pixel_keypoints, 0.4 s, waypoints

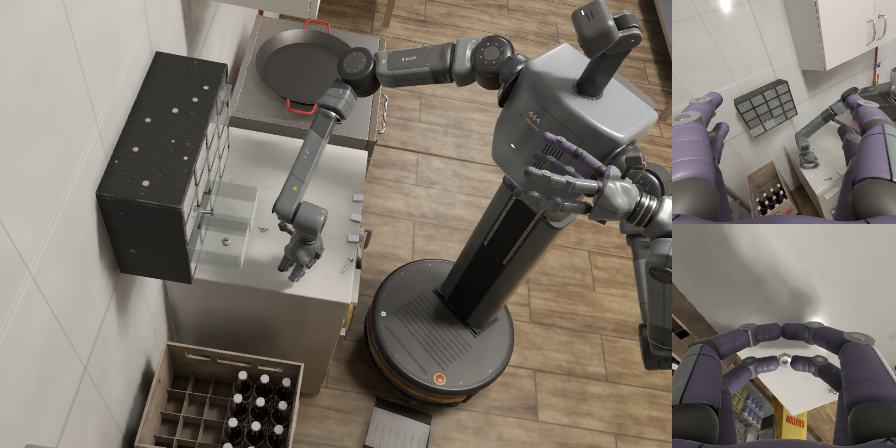R -111 128 1814, -17 53 83, 59 -62 52, 0, tips 22 -10 156, 22 6 156, -22 17 155, -22 -16 156. L 368 -108 1122, -87 -43 24, 43 -45 78, 151, tips 22 88 176, 22 -88 176, -22 -88 176, -22 88 176. Camera 2448, 13 -55 -82

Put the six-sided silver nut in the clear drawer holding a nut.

R468528492461562493465556493t500501499i500498499m500499499r500501499 L761452500
